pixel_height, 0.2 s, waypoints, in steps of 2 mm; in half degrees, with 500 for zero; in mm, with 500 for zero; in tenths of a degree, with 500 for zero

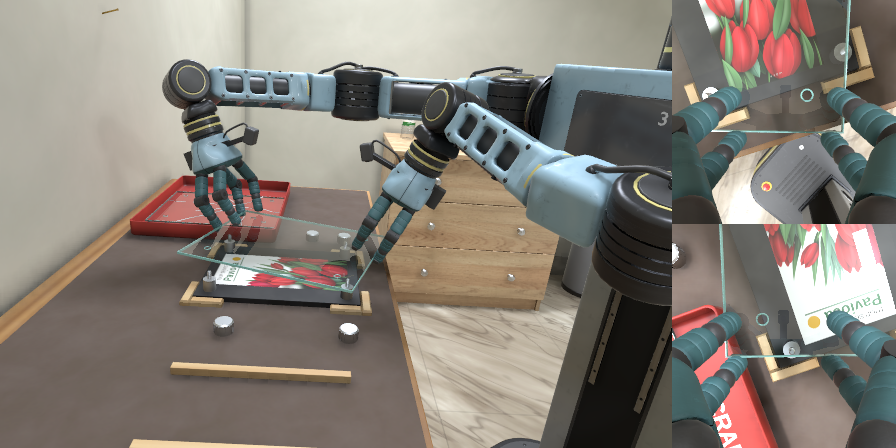R -150 271 747, 39 91 -13, -32 0 -95, 60, tips 18 -38 131, 19 38 131, -19 38 131, -19 -38 131. L 80 272 669, -39 91 13, 32 0 95, 60, tips 19 38 131, 19 -38 131, -19 -38 131, -19 38 131. Base. Camera 1118, 2 35 94, 100 -7 0

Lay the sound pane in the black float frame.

R239213423499500499500t500500500i500500500m500503501r500501500 L371237423500501502501t500500500i500500500m500502500r500502500 B473450553
